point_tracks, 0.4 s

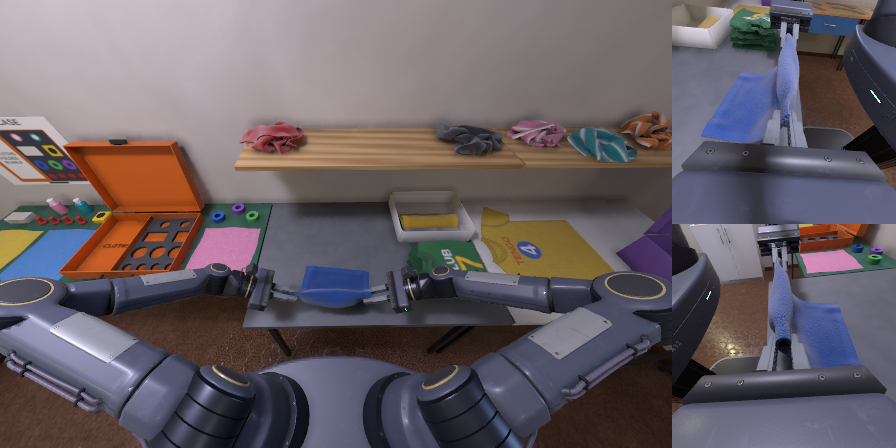R 97 224 688, -89 29 35, 1 -75 66, 18. L -133 221 691, 89 31 33, -1 74 -67, 10. Base. Head 0 48. Camera 772, 0 -67 -74
0: (405.8, 288.4, 0.646)
1: (367.2, 301.9, 0.675)
2: (366.2, 290.1, 0.700)
10: (252.6, 286.2, 0.651)
11: (291.3, 299.3, 0.681)
12: (292.7, 290.0, 0.701)
base: (0.000, 0.000, 0.000)
head: (0.002, 0.837)

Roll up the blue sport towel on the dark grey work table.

0: (412.3, 271.8, 0.619)
1: (369.2, 280.7, 0.629)
2: (368.3, 271.3, 0.648)
10: (244.4, 270.5, 0.622)
11: (287.4, 279.2, 0.632)
12: (288.7, 271.3, 0.648)
head: (0.005, 0.836)
